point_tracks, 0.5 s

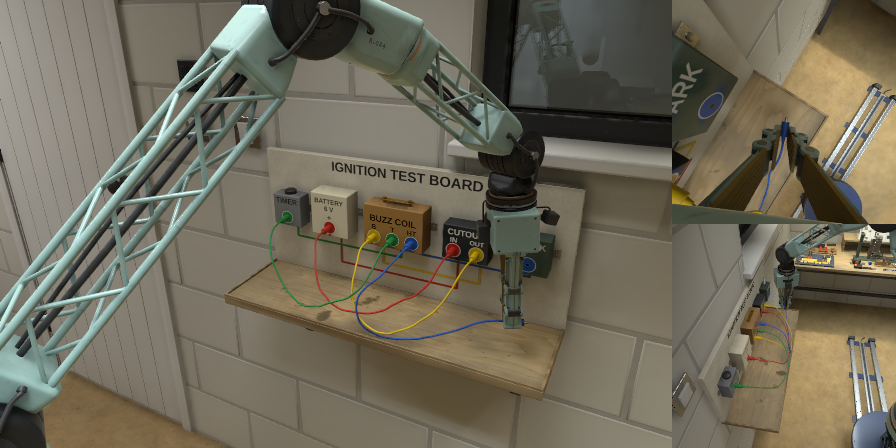R 351 182 1094, 12 92 38, -11 39 -91, 13. Camera 706, -3 -92 -39
0: (510.1, 260.3, 1.049)
1: (508.7, 309.4, 1.110)
2: (511.7, 318.3, 1.079)

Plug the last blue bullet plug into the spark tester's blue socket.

0: (516.6, 239.2, 1.037)
1: (511.3, 290.4, 1.096)
2: (518.7, 295.0, 1.079)
